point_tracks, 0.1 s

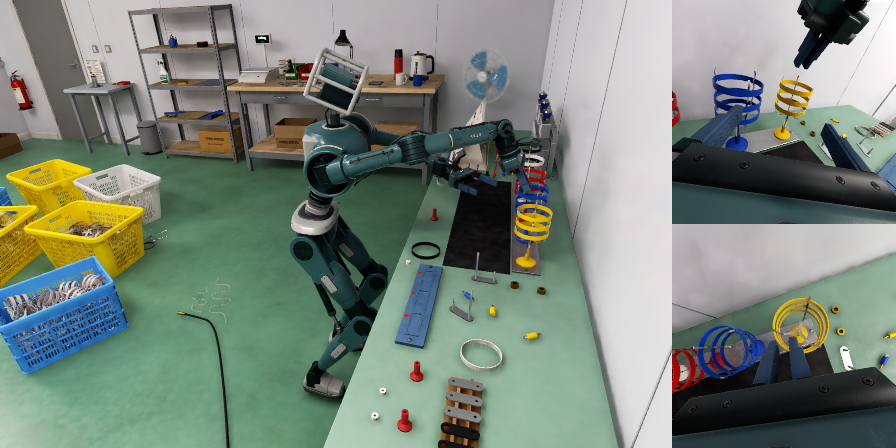R 624 -122 1443, 50 84 22, -43 45 -78, 15. L 541 -135 1614, 61 42 -67, -79 32 -52, 110. Base. Camera 887, -6 -88 -47
0: (510.7, 153.5, 1.418)
1: (526.2, 183.5, 1.457)
2: (525.2, 187.7, 1.430)
10: (456.8, 174.6, 1.694)
11: (471.8, 191.1, 1.580)
12: (493.7, 181.3, 1.648)
base: (0.000, 0.000, 0.000)

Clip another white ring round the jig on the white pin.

0: (510.6, 153.3, 1.418)
1: (526.1, 183.4, 1.458)
2: (525.1, 187.6, 1.430)
10: (456.9, 174.6, 1.695)
11: (471.9, 191.0, 1.580)
12: (493.8, 181.3, 1.648)
base: (-0.013, -0.033, -0.030)
